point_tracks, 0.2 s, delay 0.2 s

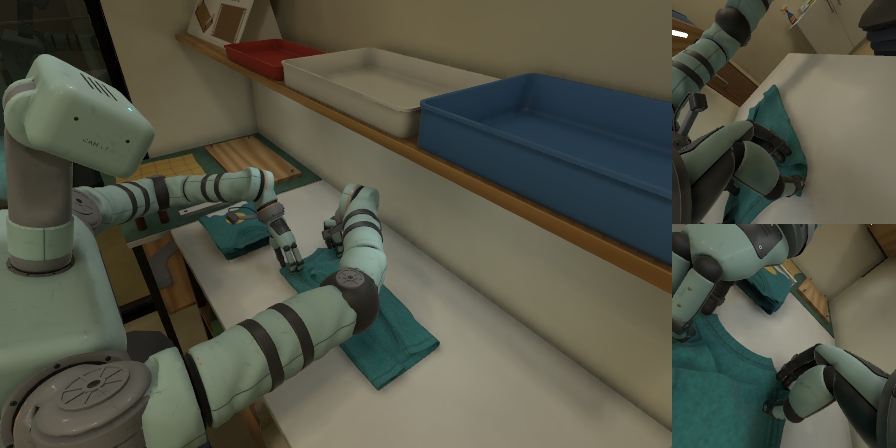R -3 61 949, 2 83 56, -44 -49 75, 28, tips 13 19 105, 17 59 106, 4 60 105. L -112 99 899, 9 86 49, -67 -32 68, 28, tips 13 -19 104, 18 -60 105, 4 -59 105. Base. Camera 609, -1 -82 -57
0: (332.7, 206.3, 0.883)
1: (338.2, 253.2, 0.931)
2: (329.6, 242.7, 0.968)
3: (0.013, 0.019, 0.105)
4: (0.017, 0.059, 0.106)
5: (0.004, 0.060, 0.105)
10: (278.6, 220.9, 0.839)
11: (281.1, 261.5, 0.915)
12: (292.9, 269.4, 0.883)
13: (0.013, -0.019, 0.104)
14: (0.018, -0.060, 0.105)
15: (0.004, -0.059, 0.105)
base: (0.000, 0.000, 0.000)

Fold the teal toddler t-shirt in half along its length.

0: (333.2, 207.3, 0.882)
1: (337.7, 253.0, 0.934)
2: (331.0, 244.8, 0.962)
3: (0.013, 0.028, 0.103)
4: (0.017, 0.053, 0.104)
5: (0.004, 0.057, 0.104)
10: (279.3, 222.1, 0.839)
11: (283.3, 263.7, 0.910)
12: (291.9, 269.6, 0.887)
13: (0.013, -0.030, 0.102)
14: (0.018, -0.053, 0.103)
15: (0.004, -0.056, 0.104)
